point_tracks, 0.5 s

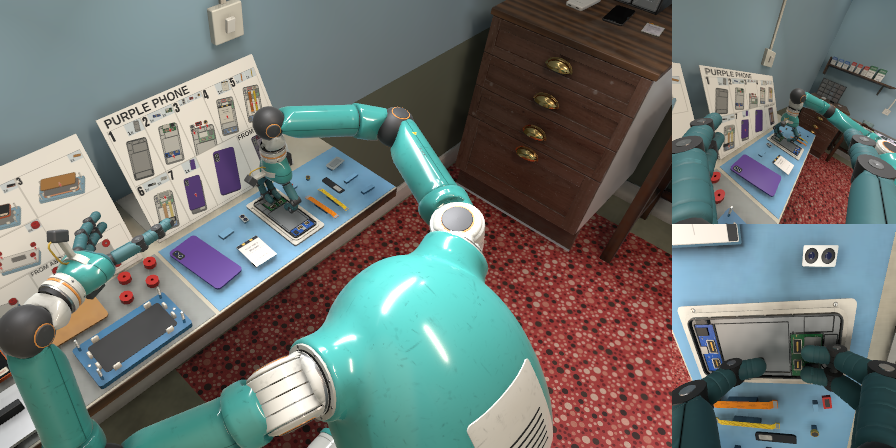R -135 -46 1359, 4 73 68, -71 -45 53, 32, tips 0 -26 130, 12 24 131, -12 23 130. L -344 1 922, 33 -62 71, 91 3 -40, 126, tips 0 75 145, 12 -74 147, -12 -74 147. Base. Camera 967, 4 -70 -72
0: (274.3, 164.7, 1.277)
1: (287.1, 208.7, 1.345)
2: (273.0, 199.5, 1.373)
3: (0.000, -0.026, 0.130)
4: (0.012, 0.024, 0.131)
5: (-0.012, 0.023, 0.130)
10: (80.8, 273.1, 0.836)
11: (163.0, 225.1, 0.892)
12: (95.9, 222.7, 0.951)
13: (0.000, 0.075, 0.145)
14: (0.012, -0.074, 0.147)
15: (-0.012, -0.074, 0.147)
base: (0.000, 0.000, 0.000)

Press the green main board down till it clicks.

0: (274.8, 166.3, 1.280)
1: (287.6, 210.2, 1.347)
2: (273.7, 201.2, 1.375)
3: (0.000, -0.025, 0.130)
10: (80.5, 273.0, 0.836)
11: (162.8, 225.1, 0.892)
12: (95.7, 222.7, 0.951)
